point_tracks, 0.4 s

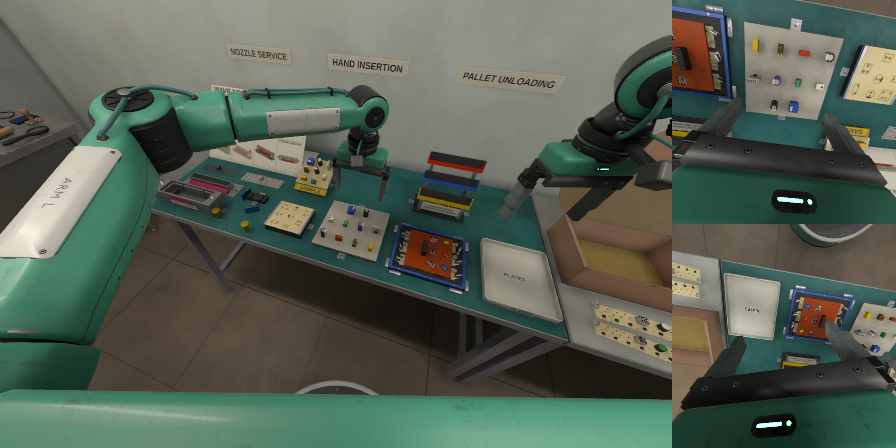R 357 -20 414, 0 67 74, -100 -1 1, 110. L 61 -89 629, 1 67 75, -92 -28 26, 110. Camera 565, 0 -67 -74
0: (597.1, 149.3, 0.325)
1: (578.6, 211.8, 0.414)
2: (503.1, 211.2, 0.415)
10: (361.5, 148.2, 0.539)
11: (335.2, 183.4, 0.646)
12: (382.0, 195.4, 0.612)

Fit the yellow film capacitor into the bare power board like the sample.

0: (597.3, 149.4, 0.325)
1: (578.8, 211.9, 0.413)
2: (503.2, 211.3, 0.415)
10: (364.4, 149.8, 0.550)
11: (338.7, 183.5, 0.658)
12: (384.1, 196.8, 0.620)
